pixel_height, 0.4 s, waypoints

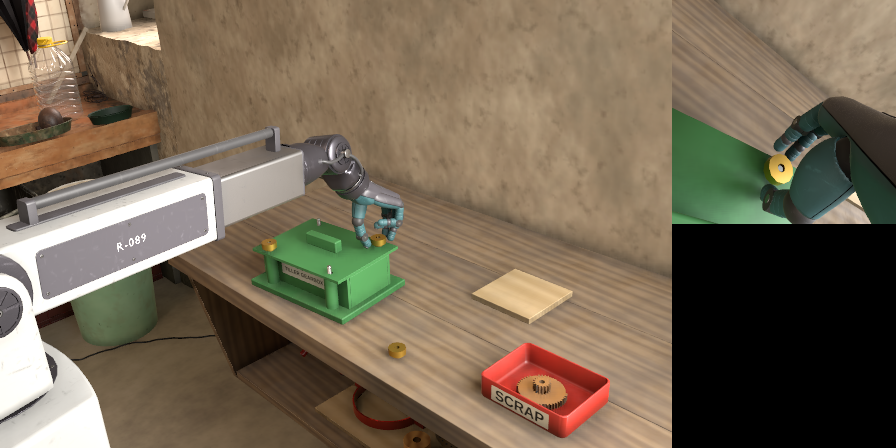R 33 640 1309, 0 100 1, 81 -1 59, 36, tips 15 22 122, 24 74 123, 6 72 123, -9 31 78, -18 32 70. Base. Camera 743, -3 42 91, 100 7 0

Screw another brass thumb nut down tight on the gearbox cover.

R377237101500504500487t500507500i500493500m500495499r500500500l500500501 B500500500
